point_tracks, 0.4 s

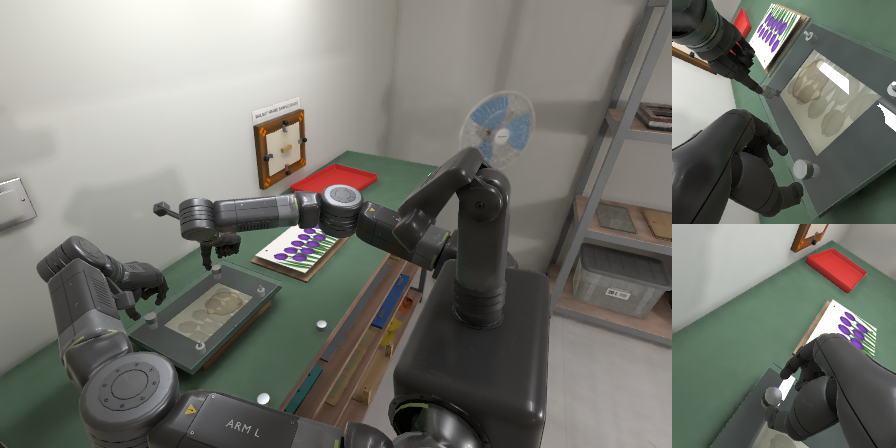R -311 92 935, -24 80 55, 28 -48 83, 22, tips 15 21 124, 15 73 125, 6 44 74, -10 40 66, -22 39 60. L -405 179 782, -22 78 59, -53 42 -74, 22, tips 15 -21 124, 15 -73 125, 6 -43 74, -10 -40 66, -22 -39 60. Base. Camera 652, 1 -87 -50
0: (216.6, 221.2, 0.870)
1: (209.1, 263.5, 0.918)
2: (218.3, 254.3, 0.953)
3: (0.015, 0.021, 0.124)
4: (0.015, 0.073, 0.125)
5: (0.006, 0.044, 0.074)
6: (-0.010, 0.040, 0.066)
7: (-0.022, 0.039, 0.060)
10: (141.2, 267.2, 0.711)
11: (137.6, 312.3, 0.767)
12: (155.2, 300.9, 0.798)
13: (0.015, -0.021, 0.124)
14: (0.015, -0.073, 0.125)
15: (0.006, -0.043, 0.074)
16: (-0.010, -0.040, 0.066)
17: (-0.022, -0.039, 0.060)
base: (0.000, 0.000, 0.000)

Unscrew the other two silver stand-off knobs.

0: (217.4, 226.8, 0.878)
1: (210.1, 268.3, 0.927)
2: (219.2, 259.2, 0.961)
7: (-0.021, 0.039, 0.059)
10: (142.7, 273.7, 0.719)
11: (139.0, 317.9, 0.774)
12: (156.5, 306.5, 0.805)
13: (0.016, -0.022, 0.124)
14: (0.015, -0.072, 0.125)
16: (-0.010, -0.040, 0.065)
17: (-0.021, -0.039, 0.059)
